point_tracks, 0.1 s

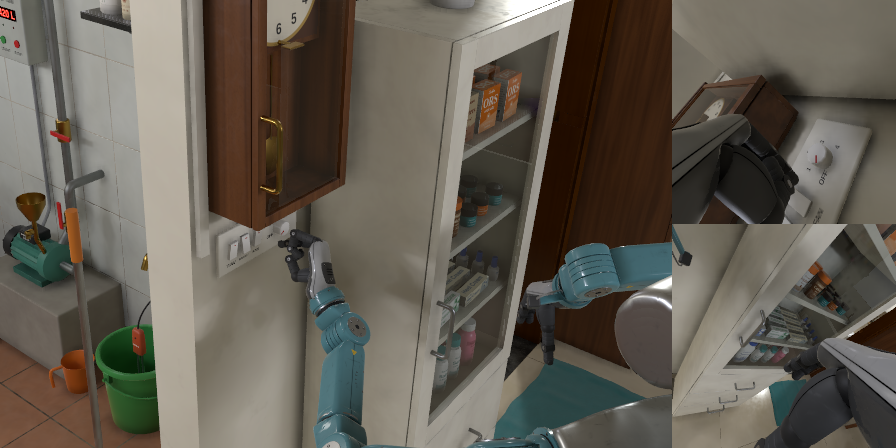R 343 193 1407, -5 88 47, -15 -47 87, 96, tips 15 -12 123, 21 106 124, 4 106 125. L -100 41 1549, -80 -31 51, -30 95 10, 0, tips 22 -44 80, 17 -48 124, 6 -44 74. Camera 2044, 5 -88 -47
0: (546.9, 276.2, 1.350)
1: (547.6, 356.4, 1.356)
2: (523.3, 316.3, 1.457)
3: (0.015, -0.012, 0.123)
4: (0.021, 0.106, 0.124)
5: (0.004, 0.106, 0.125)
10: (332.8, 265.8, 1.488)
11: (280.3, 249.5, 1.550)
12: (283.4, 239.5, 1.548)
13: (0.022, -0.044, 0.080)
14: (0.017, -0.048, 0.124)
15: (0.006, -0.044, 0.074)

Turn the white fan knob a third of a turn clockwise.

0: (546.8, 276.2, 1.350)
1: (547.4, 356.4, 1.357)
2: (523.2, 316.3, 1.457)
10: (335.9, 265.2, 1.490)
11: (283.4, 248.8, 1.552)
12: (286.5, 238.8, 1.550)
13: (0.022, -0.045, 0.080)
14: (0.017, -0.046, 0.124)
15: (0.006, -0.043, 0.075)
